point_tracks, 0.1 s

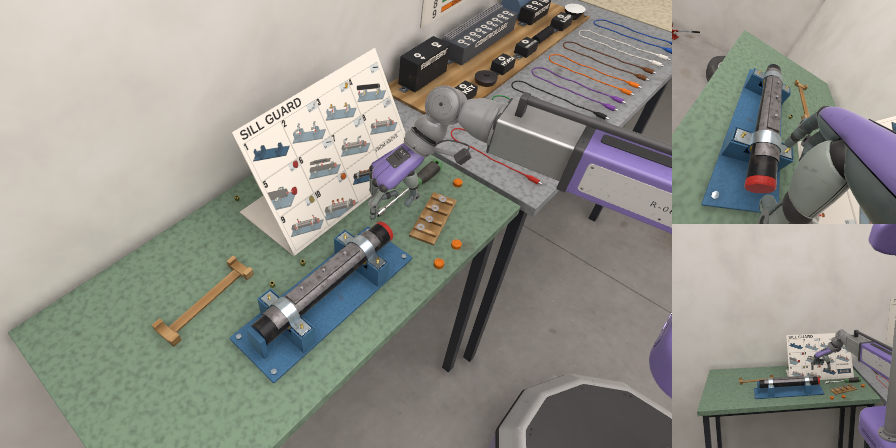R 110 -30 1075, 0 71 70, -90 31 -31, 39, tips 15 8 116, 15 88 119, 6 36 86, -8 32 78, -18 32 70. Base. Camera 929, -2 -66 -75
0: (394.2, 160.8, 0.990)
1: (402.3, 203.6, 1.084)
2: (377.1, 212.5, 1.066)
3: (0.015, 0.008, 0.116)
4: (0.015, 0.088, 0.119)
5: (0.006, 0.036, 0.086)
6: (-0.008, 0.032, 0.078)
7: (-0.018, 0.032, 0.070)
base: (0.000, 0.000, 0.000)

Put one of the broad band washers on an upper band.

0: (408.3, 161.4, 1.013)
1: (413.5, 204.2, 1.104)
2: (392.4, 208.7, 1.096)
3: (0.016, 0.019, 0.106)
4: (0.016, 0.078, 0.105)
6: (-0.008, 0.031, 0.077)
7: (-0.018, 0.033, 0.070)
